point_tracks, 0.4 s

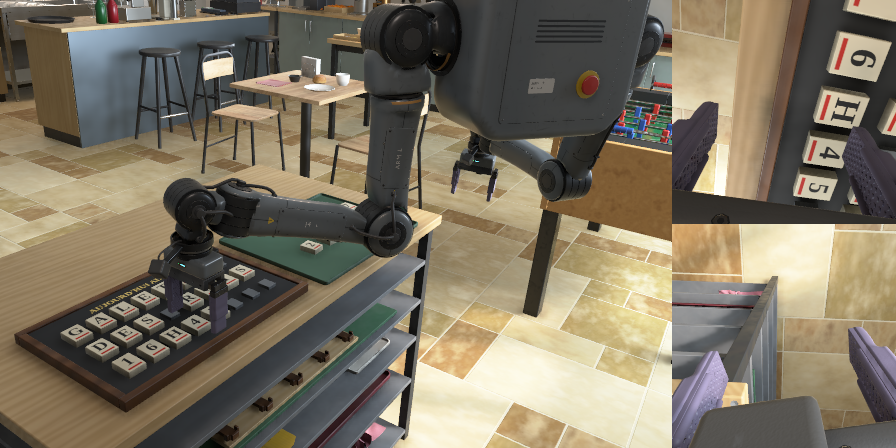R 399 -93 1805, -7 88 47, 92 23 -31, 94. L -244 157 1071, -5 91 42, -83 -27 49, 94. Base. Camera 688, 5 -91 -41
0: (477.8, 153.3, 1.749)
1: (451.5, 187.2, 1.823)
2: (489.9, 195.7, 1.788)
10: (191.9, 251.6, 1.021)
11: (172.7, 301.9, 1.099)
12: (219.5, 324.1, 1.043)
base: (0.000, 0.000, 0.000)

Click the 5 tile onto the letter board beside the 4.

0: (477.8, 153.2, 1.749)
1: (451.5, 187.2, 1.823)
2: (489.9, 195.6, 1.788)
10: (191.6, 252.3, 1.017)
11: (172.3, 303.0, 1.095)
12: (219.3, 325.1, 1.039)
